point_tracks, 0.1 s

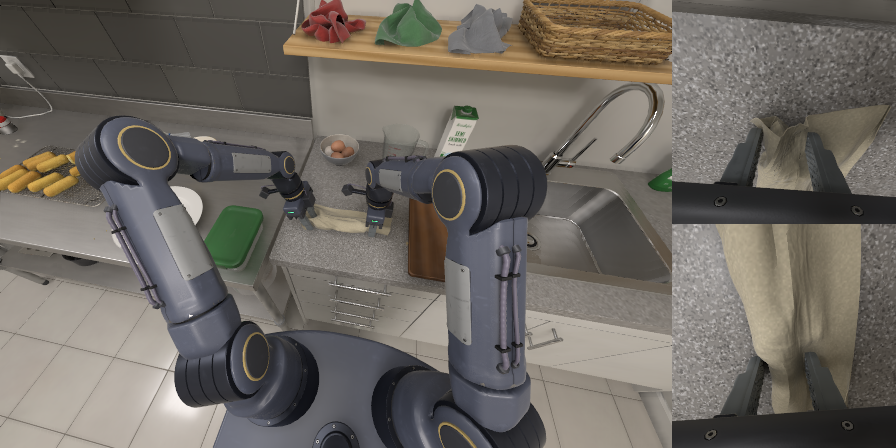R 114 11 763, 0 59 81, 19 -79 58, 37. L -79 -11 777, 30 61 73, 19 -79 58, 39. Base. Head 11 54. Camera 637, 0 -59 -81
0: (376.7, 201.0, 0.666)
1: (370.6, 234.0, 0.746)
2: (372.5, 219.4, 0.779)
10: (294.1, 193.1, 0.690)
11: (312.4, 212.4, 0.795)
12: (307.8, 227.0, 0.760)
base: (0.000, 0.000, 0.000)
head: (0.199, 0.937)

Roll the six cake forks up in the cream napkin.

0: (376.8, 200.4, 0.667)
1: (370.5, 234.5, 0.744)
2: (372.8, 217.7, 0.783)
10: (294.3, 192.9, 0.691)
11: (313.0, 211.0, 0.799)
12: (307.5, 228.0, 0.759)
